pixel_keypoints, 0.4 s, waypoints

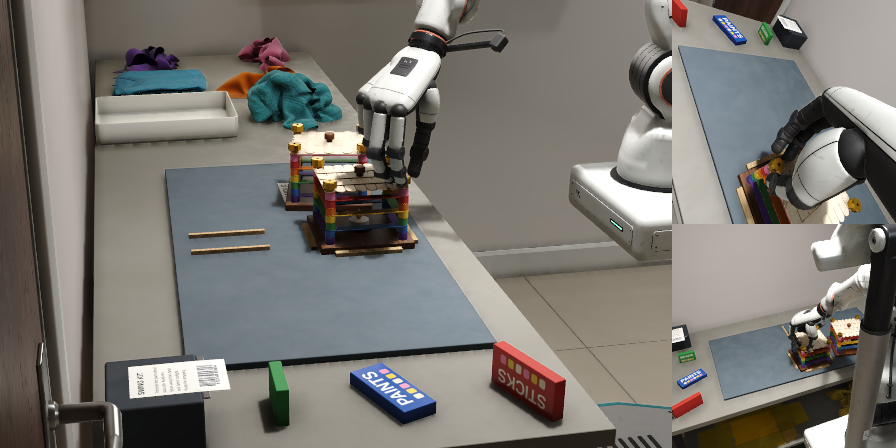R 112 -88 1819, -1 93 36, -64 27 -71, 28, tips 21 42 177, 33 92 178, 9 92 178, -14 57 94, -30 56 85. Base. Camera 711, 0 -93 -36

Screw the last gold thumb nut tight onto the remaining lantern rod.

R569312501565413502568425499t500500500i500501500m500501500r500500500l500500500 B500500500
